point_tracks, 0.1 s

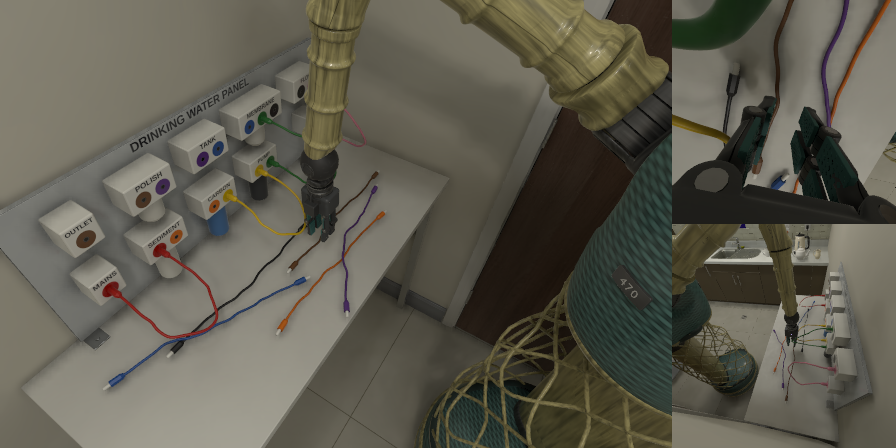R -39 11 1087, -1 66 75, 83 42 -36, 30. Base. Camera 867, 4 -69 -72
0: (319.4, 195.2, 0.996)
1: (312.6, 223.2, 1.096)
2: (328.0, 231.2, 1.078)
base: (0.000, 0.000, 0.000)

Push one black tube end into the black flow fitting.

0: (304.0, 189.7, 1.015)
1: (298.5, 217.7, 1.114)
2: (313.4, 225.6, 1.096)
